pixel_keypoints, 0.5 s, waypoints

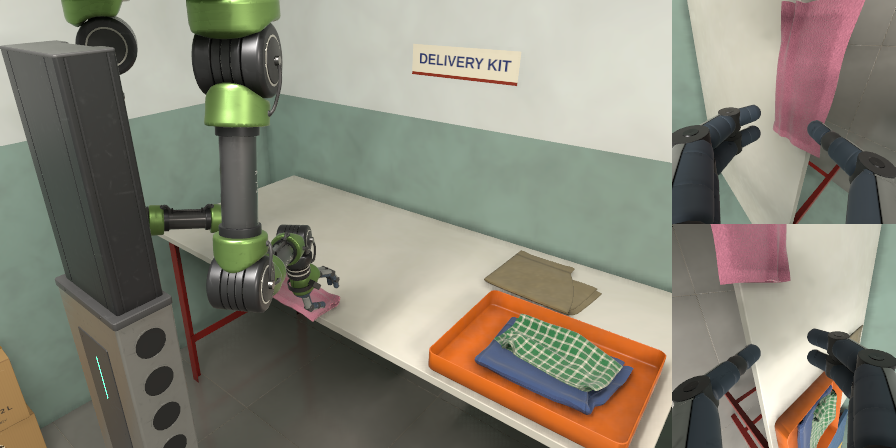R -25 189 1410, 48 40 78, 45 -88 18, 46, tips 0 -32 145, 12 31 147, -12 31 147. L -179 134 1533, 48 40 78, -45 88 -17, 46, tips 0 32 145, 12 -31 146, -12 -31 147. Base. Camera 1704, -2 -90 -43

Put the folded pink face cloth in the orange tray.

R467581500485616500495588499t500500500i500500500m500500500 L415545500434581500444551500t500500500i500500500m500500500 B480579500
